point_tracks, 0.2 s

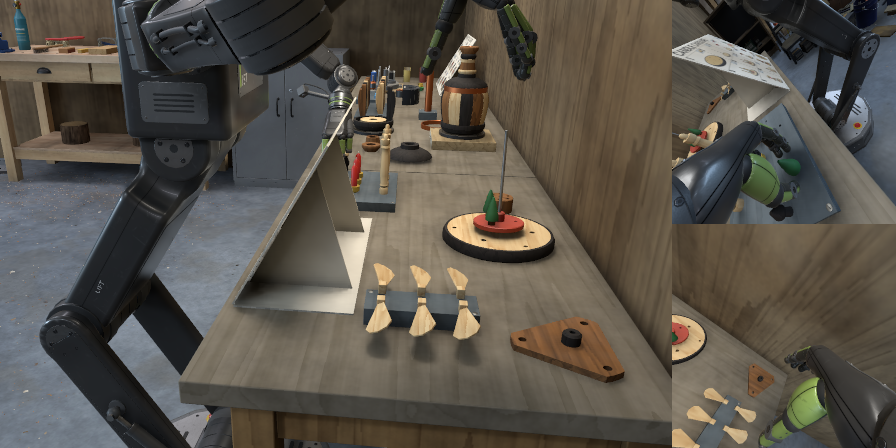R 178 -202 769, -1 93 36, 99 5 -11, 96, tips 15 -12 123, 21 106 124, 4 106 125, -13 107 122, -28 104 102. L -12 -151 1513, -1 93 36, 12 -36 93, 42, tips 15 -18 125, 24 -75 126, 6 -75 126, -10 -40 66, -21 -39 59. Base. Camera 464, 1 -93 -36
0: (482.6, -34.8, 0.725)
1: (427.7, 65.3, 0.775)
2: (519.2, 67.7, 0.762)
3: (0.015, -0.012, 0.123)
4: (0.021, 0.106, 0.124)
5: (0.004, 0.106, 0.125)
6: (-0.013, 0.107, 0.122)
7: (-0.028, 0.104, 0.102)
10: (330.5, 116.4, 1.470)
11: (331.7, 160.3, 1.542)
12: (328.7, 166.8, 1.484)
13: (0.015, -0.018, 0.125)
14: (0.024, -0.075, 0.126)
15: (0.006, -0.075, 0.126)
16: (-0.010, -0.040, 0.066)
17: (-0.021, -0.039, 0.059)
base: (0.000, 0.000, 0.000)

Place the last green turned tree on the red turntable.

0: (482.3, -34.9, 0.725)
1: (427.5, 65.3, 0.775)
2: (519.0, 67.6, 0.762)
10: (330.4, 120.1, 1.474)
11: (331.7, 163.7, 1.546)
12: (328.6, 170.3, 1.488)
